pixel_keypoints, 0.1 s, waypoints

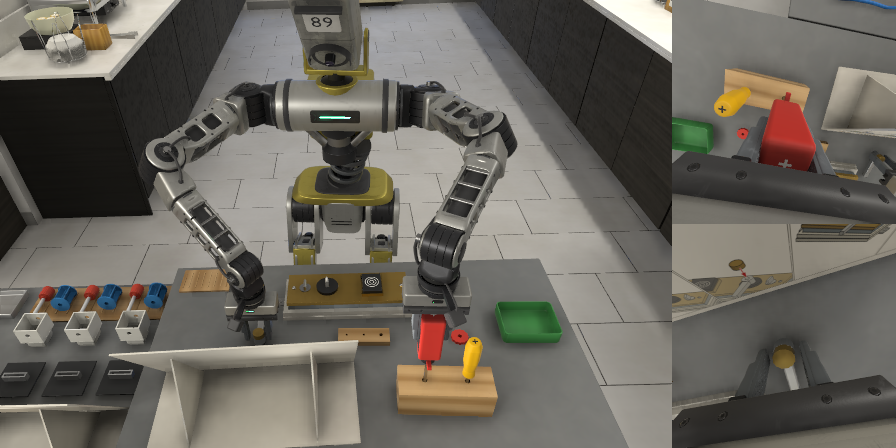R -181 256 1169, 4 77 63, -100 3 3, 40. L 174 197 917, 3 78 62, -100 -1 6, 42. Base. Camera 948, -3 -78 -62

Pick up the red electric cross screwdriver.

R416590482 L600575482580645483609647484 B500500500
